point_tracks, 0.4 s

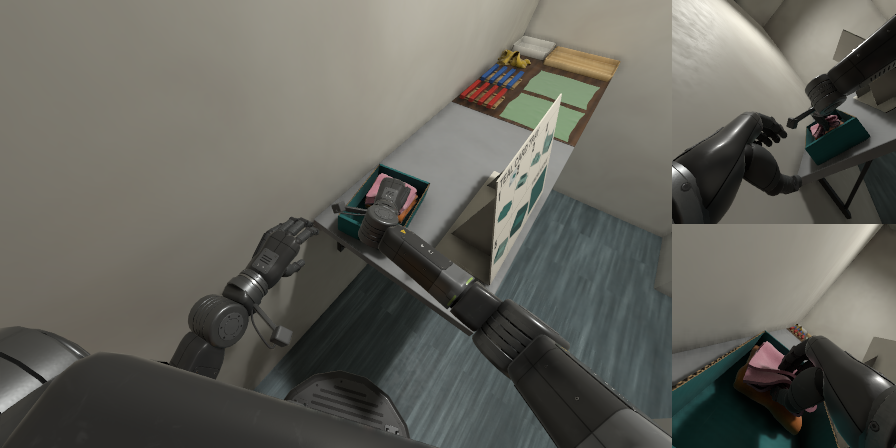R 145 -73 778, 19 13 97, 32 -95 6, 23, tips 17 27 124, 20 66 125, 4 65 125, -12 65 122, -28 67 109. L -64 51 588, 37 -7 92, -36 91 21, 62, tips 15 -8 125, 21 -86 126, 4 -86 125, -13 -86 122, -27 -88 109. Base. Head 14 52. Camera 1430, 0 -61 -79
0: (385.3, 186.8, 0.662)
1: (383.6, 204.7, 0.777)
2: (388.2, 190.4, 0.780)
3: (0.017, 0.027, 0.124)
4: (0.020, 0.066, 0.125)
5: (0.004, 0.065, 0.125)
6: (-0.012, 0.065, 0.122)
7: (-0.028, 0.067, 0.109)
10: (272.7, 256.7, 0.477)
11: (299.0, 263.3, 0.597)
12: (311.7, 229.2, 0.580)
13: (0.015, -0.008, 0.125)
14: (0.021, -0.086, 0.126)
15: (0.004, -0.086, 0.125)
16: (-0.013, -0.086, 0.122)
17: (-0.027, -0.088, 0.109)
base: (0.000, 0.000, 0.000)
head: (0.245, 0.909)

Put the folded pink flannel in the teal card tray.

0: (385.6, 185.2, 0.659)
1: (382.9, 206.8, 0.772)
2: (388.4, 189.9, 0.778)
3: (0.015, 0.024, 0.124)
4: (0.021, 0.070, 0.125)
5: (0.004, 0.070, 0.125)
6: (-0.012, 0.070, 0.122)
7: (-0.028, 0.073, 0.109)
10: (272.7, 256.7, 0.477)
11: (299.0, 263.2, 0.597)
12: (311.7, 229.2, 0.580)
